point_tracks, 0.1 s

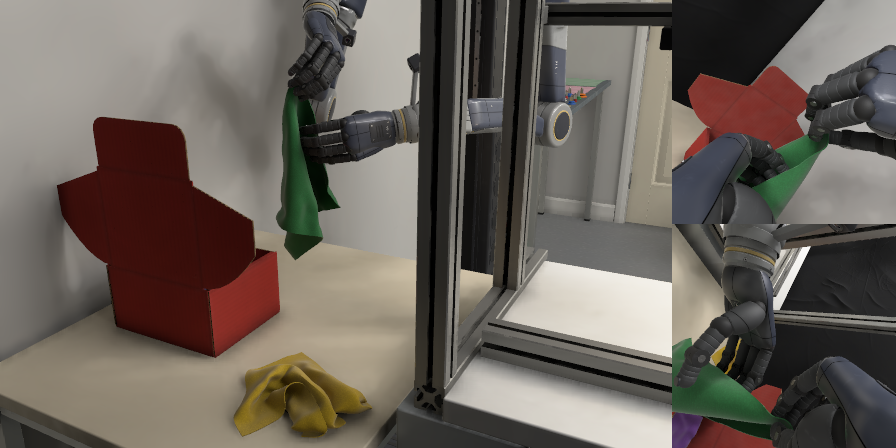R -63 -225 1146, -59 80 -10, 63 38 -68, 1, tips 15 42 122, 21 56 124, 4 59 124, -12 55 122, -28 57 109. L -36 -166 1196, -85 -1 53, 51 -31 80, 55, tips 15 -12 124, 21 -82 125, 4 -82 125, -12 -82 122, -28 -84 109. Base. Camera 549, -3 -94 -34
0: (339.8, 35.3, 1.158)
1: (294.3, 88.5, 1.153)
2: (301.6, 91.6, 1.139)
3: (0.015, 0.042, 0.122)
4: (0.021, 0.056, 0.124)
5: (0.004, 0.059, 0.124)
6: (-0.012, 0.055, 0.122)
7: (-0.028, 0.057, 0.109)
10: (374.5, 124.1, 1.132)
11: (325.8, 124.6, 1.226)
12: (303.2, 133.3, 1.165)
13: (0.015, -0.012, 0.124)
14: (0.021, -0.082, 0.125)
15: (0.004, -0.082, 0.125)
16: (-0.012, -0.082, 0.122)
17: (-0.028, -0.084, 0.109)
base: (0.000, 0.000, 0.000)

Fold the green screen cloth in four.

0: (339.7, 35.3, 1.158)
1: (294.3, 88.6, 1.152)
2: (301.4, 91.6, 1.139)
3: (0.017, 0.051, 0.119)
4: (0.020, 0.051, 0.123)
5: (0.004, 0.057, 0.124)
10: (369.6, 125.0, 1.136)
11: (321.7, 127.4, 1.230)
12: (299.0, 135.8, 1.170)
16: (-0.012, -0.083, 0.122)
